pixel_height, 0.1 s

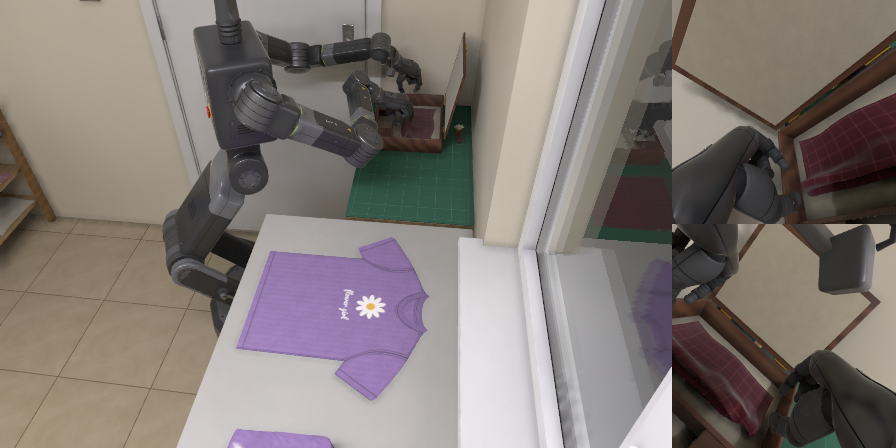R 185 1003 1609, 31 95 2, 95 -31 4, 13, tips 15 27 124, 15 66 125, 7 43 74, -10 40 66, -21 39 59. L 220 995 1803, 1 97 24, -99 4 -10, 18, tips 15 -24 125, 16 -70 126, 6 -44 74, -10 -40 66, -21 -39 59. Base. Camera 1102, -3 67 74, 100 5 0

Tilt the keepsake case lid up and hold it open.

R403120099500500500500t500500500i499501500m500500500r500500499l499500500 L408089106500500500500t500500500i499499500m500500500r500500500l500500500
